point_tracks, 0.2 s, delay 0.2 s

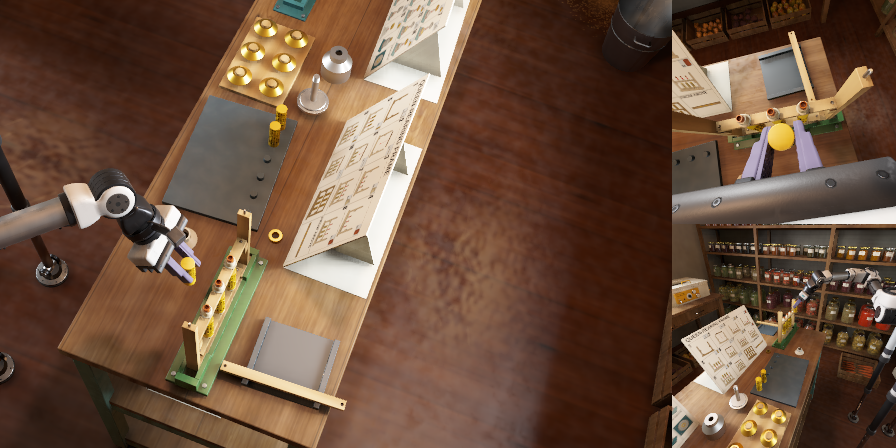R -264 82 1478, 43 59 68, -33 81 -49, 24. Base. Camera 2404, 12 -48 -87
0: (148.8, 229.6, 1.396)
1: (193.1, 258.2, 1.489)
2: (182.9, 278.7, 1.468)
base: (0.000, 0.000, 0.000)

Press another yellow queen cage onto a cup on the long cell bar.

0: (155.3, 249.1, 1.376)
1: (198.6, 279.3, 1.466)
2: (190.5, 295.9, 1.449)
